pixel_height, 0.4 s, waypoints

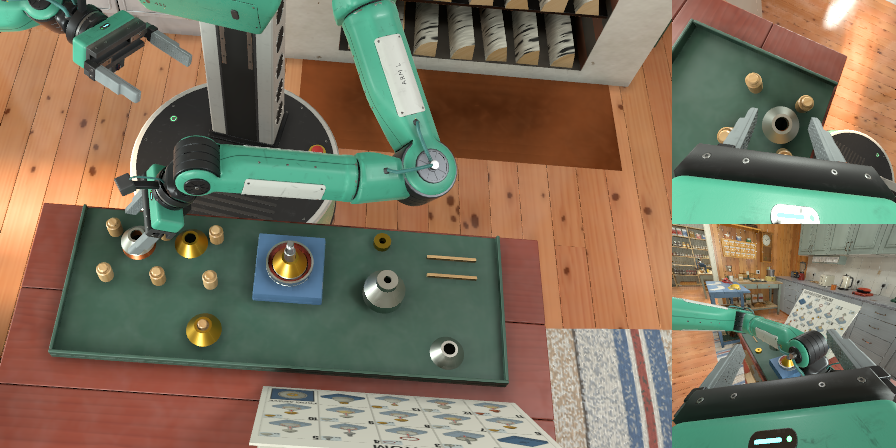R -203 916 750, 83 7 -55, -52 -25 -82, 110. L -262 1162 615, -57 81 -11, -19 0 98, 68. Base. Camera 1233, 6 88 48, 100 -7 0

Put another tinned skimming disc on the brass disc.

R158074317500500500500 L136236041 B500500500
